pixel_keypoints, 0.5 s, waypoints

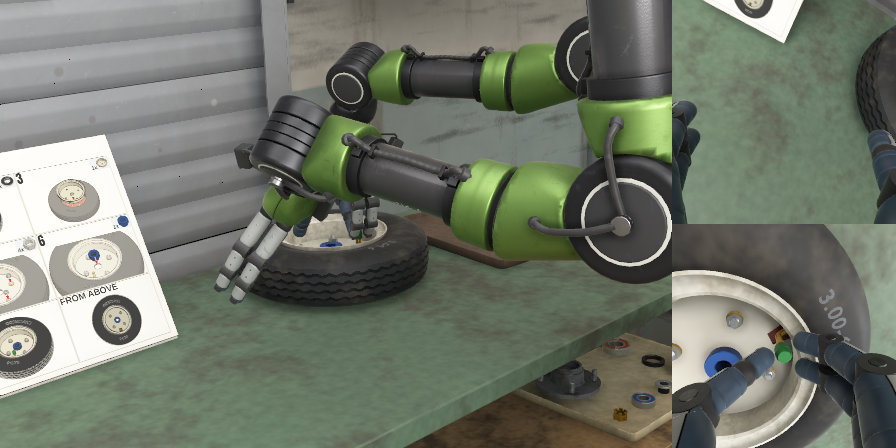R 31 4 1402, 11 98 15, 35 10 -93, 15, tips 0 -16 146, 12 15 147, -12 15 146. L -82 38 1113, -35 67 66, 51 -45 73, 126, tips 0 76 145, 12 -74 147, -12 -74 146. Base. Camera 505, -4 -96 -29

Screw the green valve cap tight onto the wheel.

R506386497508502499529502504t500500499i500500500m500500500 L464442500t500500500i500500500m500500500 B500500500
